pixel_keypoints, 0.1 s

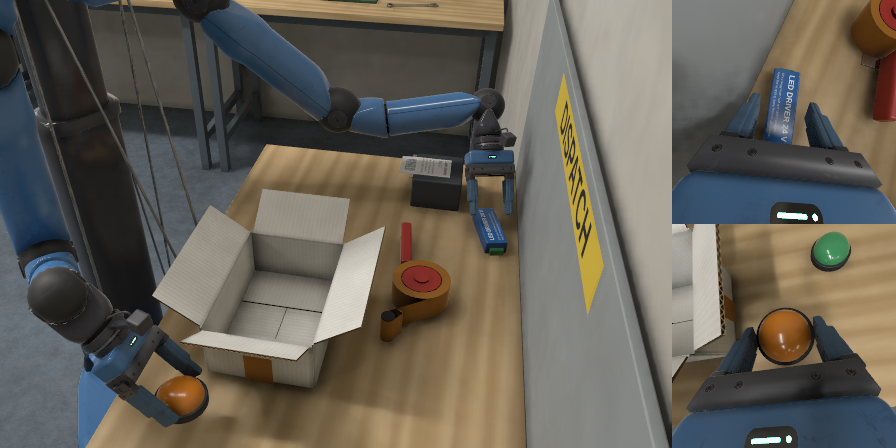R -230 247 933, 65 68 33, -21 58 -79, 78. L 329 -31 1351, 2 100 -8, -100 2 -3, 64. Base. Camera 837, 0 -81 -59

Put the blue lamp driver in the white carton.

R281674500355713498330789502 L650408504633492504671491504 B500500500
